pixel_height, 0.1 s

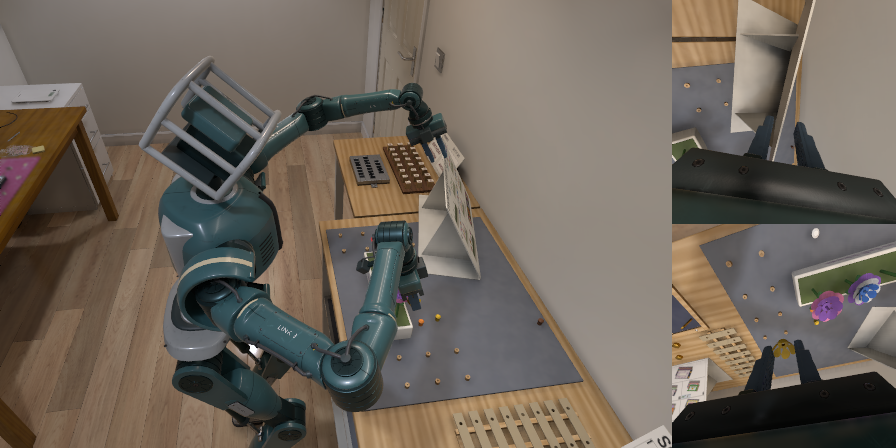R 191 771 655, 32 95 4, -12 0 99, 29. L 324 691 1154, 49 87 -7, 86 -50 -13, 30. Base. Camera 1000, 1 64 77, 100 -2 0

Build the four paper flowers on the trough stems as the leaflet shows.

R405288209500499500497 L437155310500500500500 B500500500
